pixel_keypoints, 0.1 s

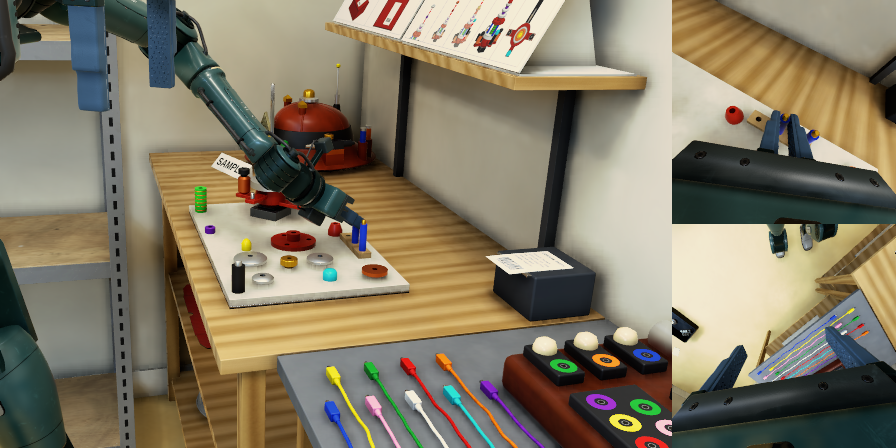R -163 -112 611, -4 95 32, 20 -31 93, 110. L 34 -7 1404, 62 40 67, 61 28 -74, 12. Base. Camera 1273, 4 -95 -32

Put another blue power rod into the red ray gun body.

L475448499522493501513487498 B500500500
